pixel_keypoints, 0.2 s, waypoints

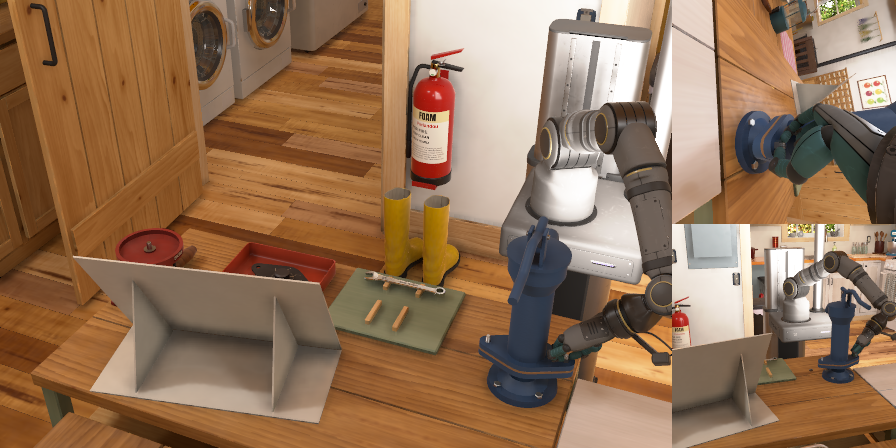R 388 230 1425, -18 55 82, -97 2 -23, 3, tips 14 26 90, 16 48 92, 5 37 53. Base. Camera 1035, -2 -85 -53

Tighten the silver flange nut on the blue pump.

R749665495729701499719697503t502507497i501494496m500499501 B500500500
